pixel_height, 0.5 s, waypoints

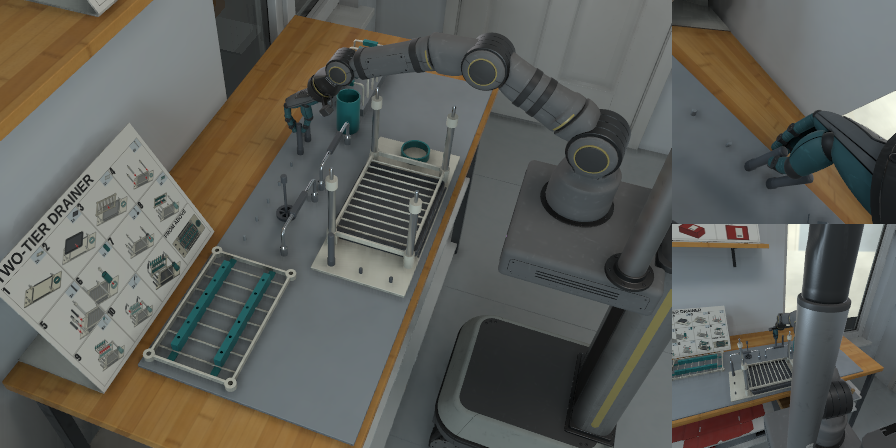R -87 1053 1265, 0 100 0, -93 0 36, 6, tips 13 28 104, 20 48 106, 5 46 106. Base. Camera 1141, 0 74 67, 100 0 0

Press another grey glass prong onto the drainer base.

R296097174500500500494t500511497i499493498m500494497 B500500500
